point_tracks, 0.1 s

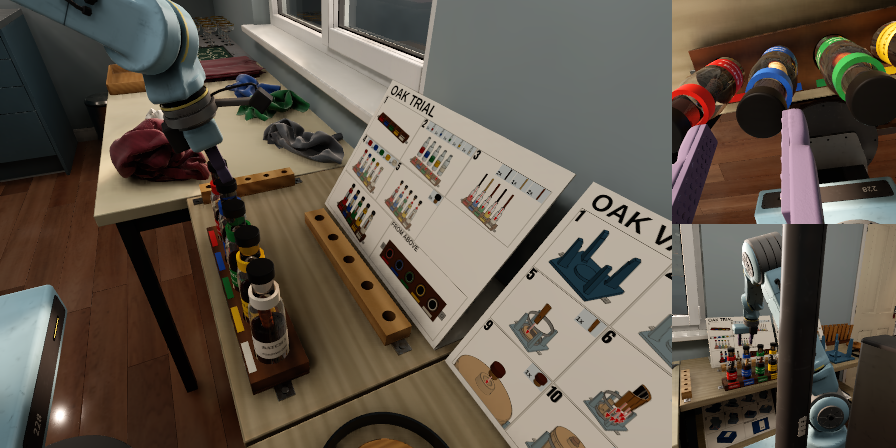R -167 -77 549, 22 71 66, 42 54 -73, 42. Base. Camera 477, 1 -80 -60
0: (181.9, 94.9, 0.470)
1: (218.3, 162.4, 0.572)
2: (226.7, 180.9, 0.527)
base: (0.000, 0.000, 0.000)

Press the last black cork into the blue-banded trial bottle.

0: (160.0, 63.4, 0.441)
1: (200.8, 136.7, 0.554)
2: (211.9, 162.8, 0.487)
